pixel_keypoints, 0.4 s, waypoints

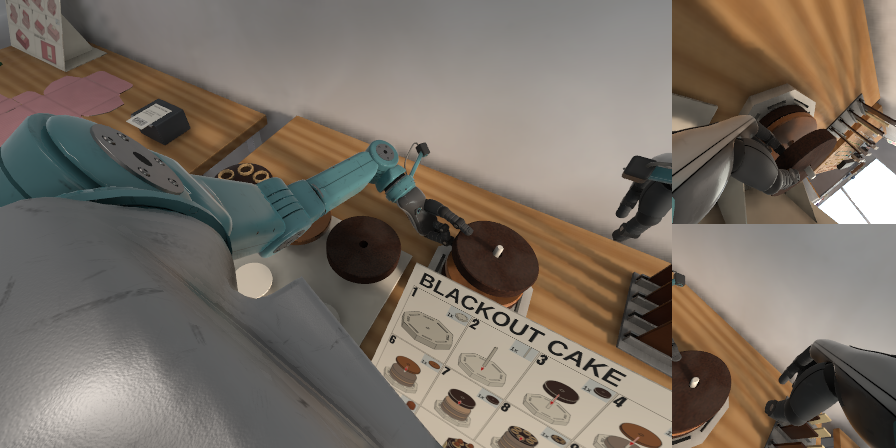R 385 -4 443, 1 61 79, 53 -68 52, 17, tips 15 25 125, 15 70 126, 7 43 75. L 242 21 624, 67 40 -63, -18 -74 -65, 8, tips 16 -35 124, 16 -72 125, 7 -45 63. Base. Head 52 52. Camera 1485, 0 -61 -79

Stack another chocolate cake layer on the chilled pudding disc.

R858389500784510498786480503t500501500i500500500m500500500 L575474486627516512624526506t501492498i501509499m500500500
